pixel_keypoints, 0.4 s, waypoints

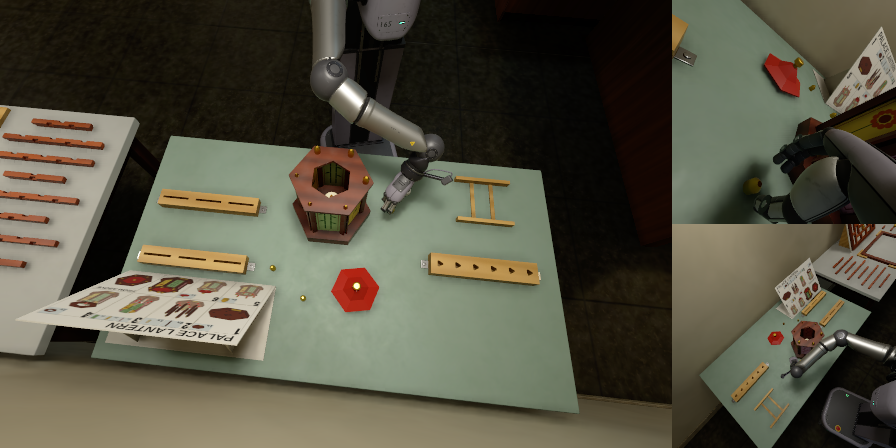R 171 -57 898, -1 35 94, -72 64 -25, 35, tips 13 16 105, 20 63 105, 6 63 105, -9 34 56. Base. Camera 865, 1 -36 -93

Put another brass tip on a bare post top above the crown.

R563449533560470526551482531t500508500i500491500m500492500r500500500 B500500500
